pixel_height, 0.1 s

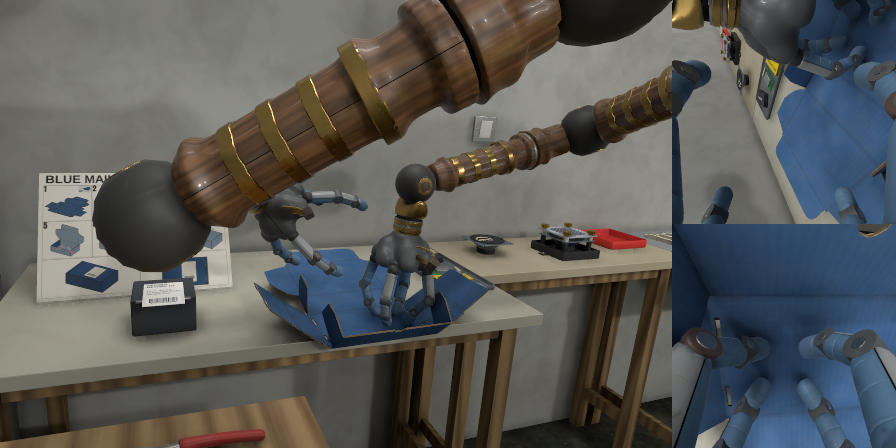R 142 433 976, -10 99 -4, -92 -7 39, 49, tips 0 -34 178, 34 0 179, 0 35 179, -33 -1 179. L -8 277 1027, 71 47 52, 24 54 -81, 185, tips 0 101 179, 104 0 179, 0 -104 179, -104 0 180. Base. Camera 457, 1 24 97, 100 -5 0

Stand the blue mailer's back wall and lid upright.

R391315016500500501507t500492503i500500500m500500500r494500503 L322238165501501500485t500494499i489500499m500511499r510500499 B500500500
